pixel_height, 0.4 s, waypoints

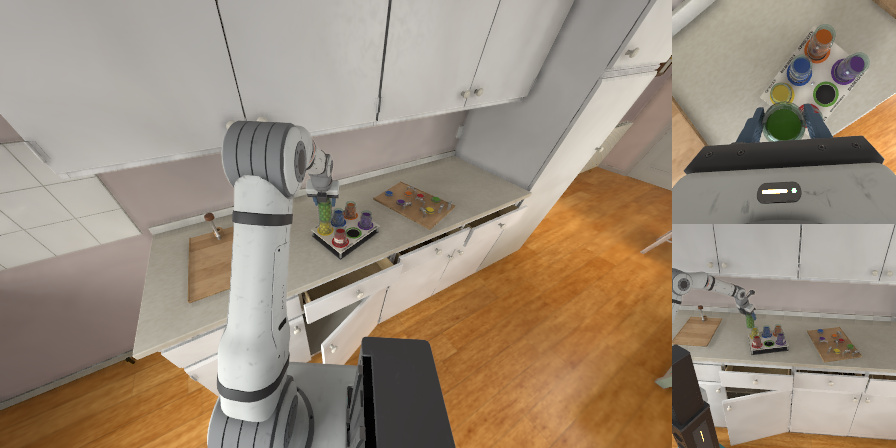R -43 512 718, 3 91 41, 100 0 -8, 56. Base. Head -87 41. Camera 742, 0 66 76, 100 0 0

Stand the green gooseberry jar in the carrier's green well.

R355203197500525499492 B500500500
